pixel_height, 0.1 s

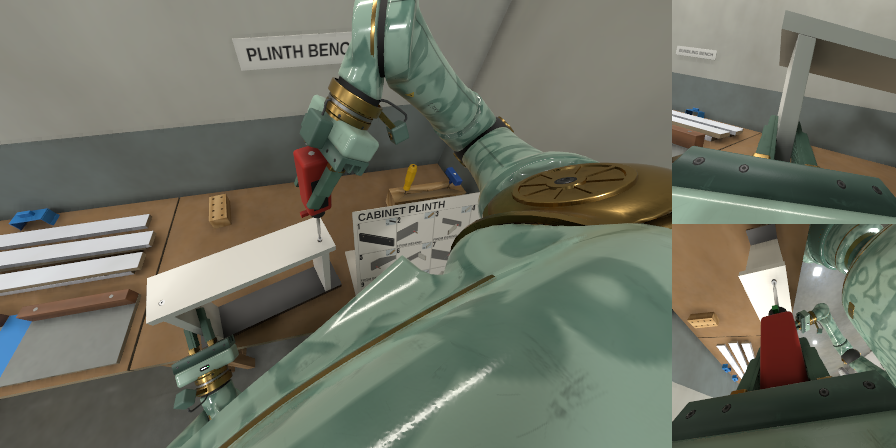R -43 254 250, -46 86 -23, 46 1 -89, 42. L -316 527 128, -41 -38 83, 90 0 44, 18. Base. Head -40 54. Camera 671, 0 81 59, 100 0 0

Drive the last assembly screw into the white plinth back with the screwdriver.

R308192411499504499490 L194315144500499500482 B500500500 E500500
